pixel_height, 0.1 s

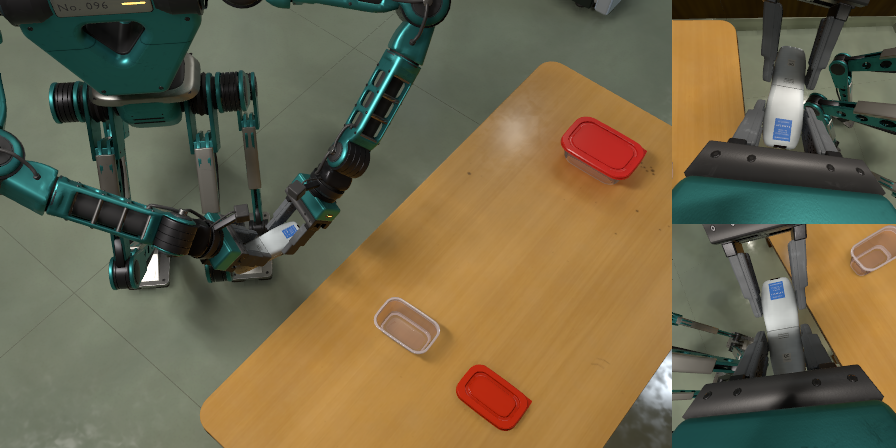R -162 1220 699, 54 78 32, 51 0 -86, 47. L -112 1228 729, -60 72 -36, -51 0 86, 52. Camera 1367, -1 85 52, 100 1 0

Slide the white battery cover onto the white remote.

R255247147501500499523 L281236138499500501490
